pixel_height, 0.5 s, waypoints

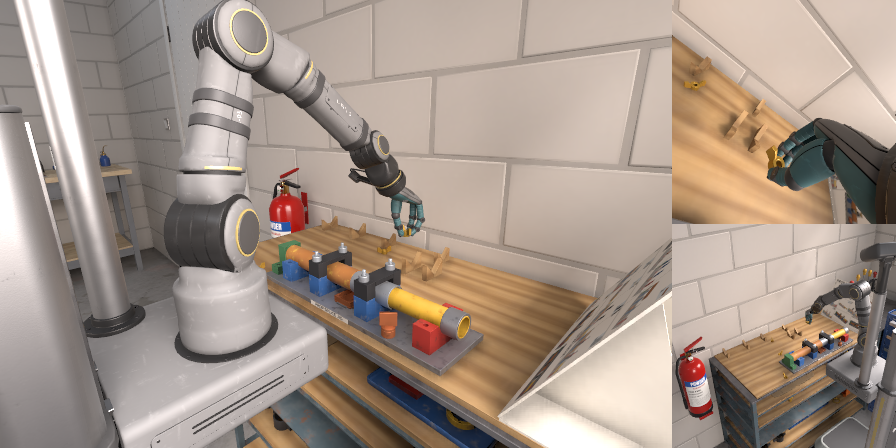R 150 250 777, -1 100 2, 89 0 45, 11, tips 12 27 105, 18 51 106, 3 49 105. Base. Camera 411, -1 28 96, 100 4 0

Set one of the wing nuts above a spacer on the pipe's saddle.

R351228163501556499489t502516495i499489496m500497498 B500500500
